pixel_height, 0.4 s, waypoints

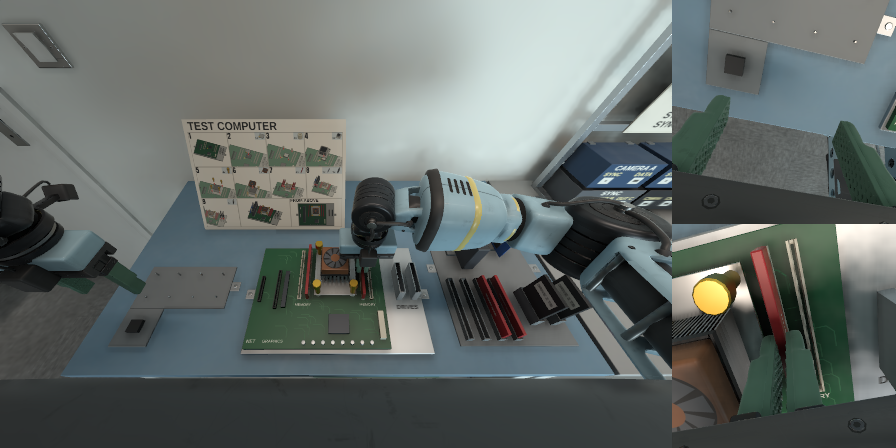R 62 475 265, 0 100 0, 100 0 0, 6. L -375 349 160, 1 100 0, 100 -1 -1, 78. Base. Head 0 50. Camera 527, 0 77 64, 100 0 0

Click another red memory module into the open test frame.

R361267044499500500494 L109284177501500500501 B500500500 E500500
